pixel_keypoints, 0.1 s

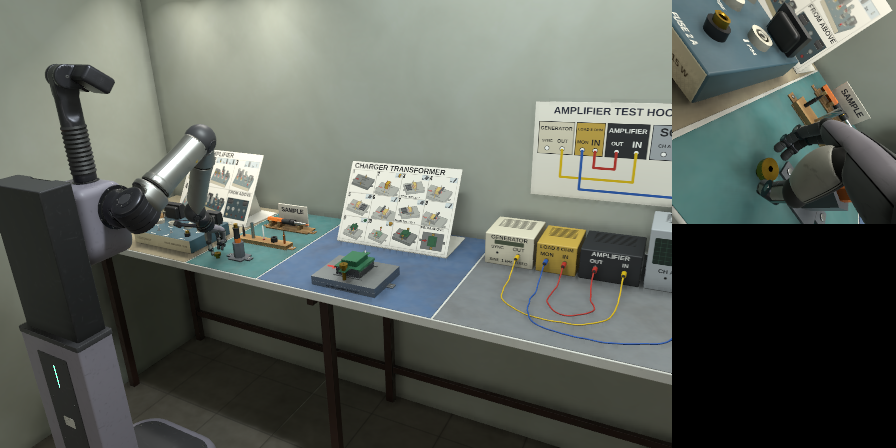R -421 90 1951, 6 94 35, 40 -34 85, 34, tips 12 15 105, 20 62 105, 6 63 106, -9 33 55. Base. Camera 766, -6 -94 -35

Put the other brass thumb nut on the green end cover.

R376493502377544504385537500t500500500i500499500m500500500r500500499 B500500500
